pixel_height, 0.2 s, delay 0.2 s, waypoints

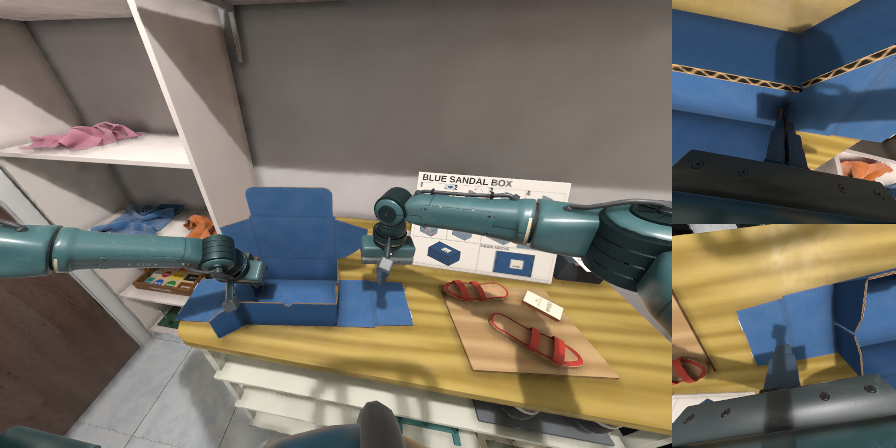R 112 430 375, 0 100 1, -100 0 3, 0. L -225 492 414, 4 91 41, -100 0 9, 2. Base. Head 9 35. Camera 540, 0 58 82, 100 0 0

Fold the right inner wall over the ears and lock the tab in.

R410286070500500500501 L254284040498499500498 B500500500
